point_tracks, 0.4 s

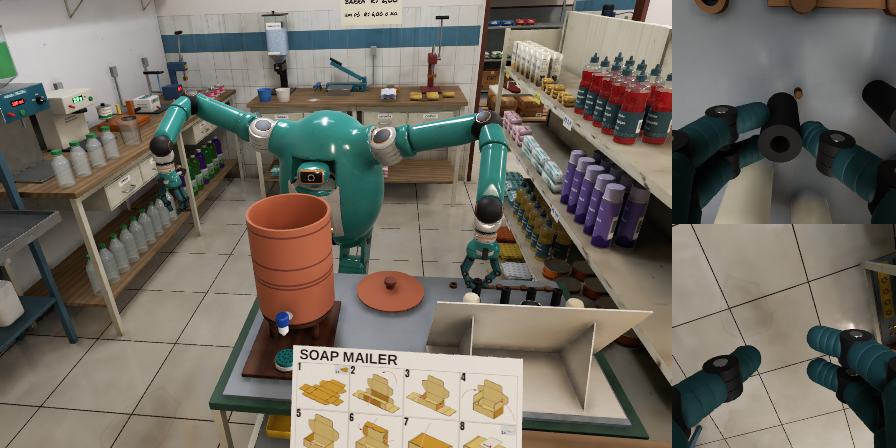R -582 -57 1611, 4 88 48, 92 15 -35, 28, tips 0 -23 145, 12 22 146, -12 22 147. L 418 171 1305, 3 89 46, 99 5 -15, 17, tips 0 17 145, 12 -17 146, -12 -16 146. Base. Camera 1666, -4 -88 -47
0: (167.2, 176.7, 1.554)
1: (169.1, 206.5, 1.619)
2: (179.6, 208.3, 1.603)
3: (0.000, -0.023, 0.145)
4: (0.012, 0.022, 0.146)
5: (-0.012, 0.022, 0.147)
10: (482.5, 245.9, 1.249)
11: (483.8, 281.6, 1.302)
12: (470.9, 280.7, 1.308)
13: (0.000, 0.017, 0.145)
14: (0.012, -0.017, 0.146)
15: (-0.012, -0.016, 0.146)
base: (0.000, 0.000, 0.000)

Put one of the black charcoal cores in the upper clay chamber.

0: (167.1, 176.7, 1.554)
1: (169.0, 206.5, 1.620)
2: (179.6, 208.4, 1.603)
10: (460.4, 225.7, 1.209)
11: (459.4, 264.0, 1.259)
12: (451.3, 263.0, 1.264)
13: (0.000, 0.012, 0.143)
14: (0.012, -0.012, 0.145)
15: (-0.012, -0.012, 0.145)
